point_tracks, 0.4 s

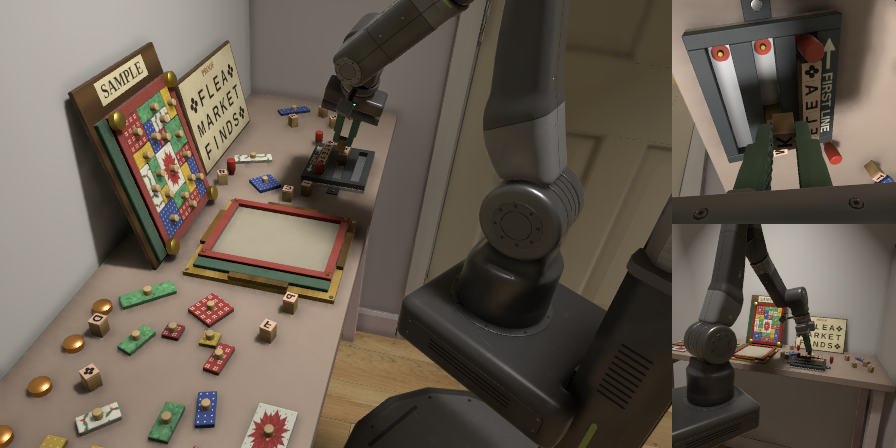R 15 -172 1088, -20 59 78, -95 -32 0, 16. Camera 575, 7 -81 -58
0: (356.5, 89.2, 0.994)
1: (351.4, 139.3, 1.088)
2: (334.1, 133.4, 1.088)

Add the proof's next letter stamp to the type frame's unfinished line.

0: (356.9, 92.2, 0.997)
1: (348.3, 140.8, 1.090)
2: (338.6, 137.5, 1.091)
